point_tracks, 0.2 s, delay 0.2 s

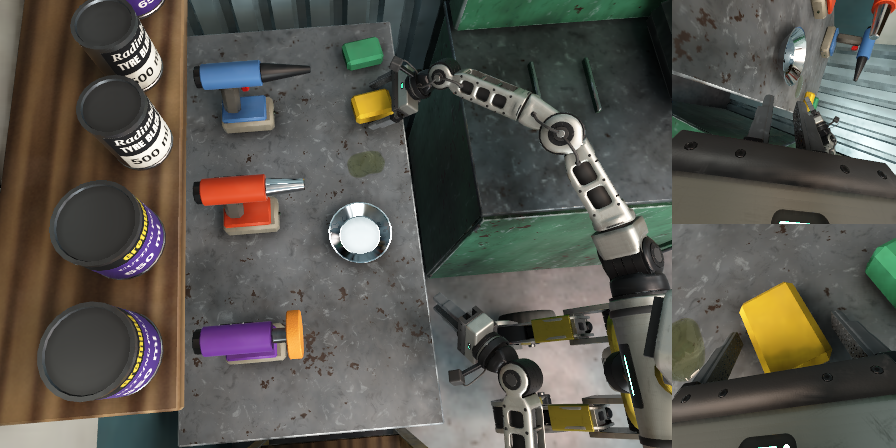R 99 -307 1256, -72 18 67, 4 -96 29, 108. L 217 167 1012, -55 -52 65, -16 -70 -69, 25. Camera 1139, -1 -29 -96
0: (411.7, 86.9, 1.175)
1: (373.0, 126.3, 1.237)
2: (373.7, 82.2, 1.274)
10: (482.8, 343.0, 0.933)
11: (439.5, 297.1, 0.996)
12: (439.7, 309.7, 1.027)

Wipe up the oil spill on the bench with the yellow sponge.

0: (411.5, 87.4, 1.177)
1: (373.0, 119.6, 1.245)
2: (373.5, 89.3, 1.270)
10: (482.9, 343.0, 0.933)
11: (439.5, 297.1, 0.996)
12: (439.7, 309.7, 1.027)
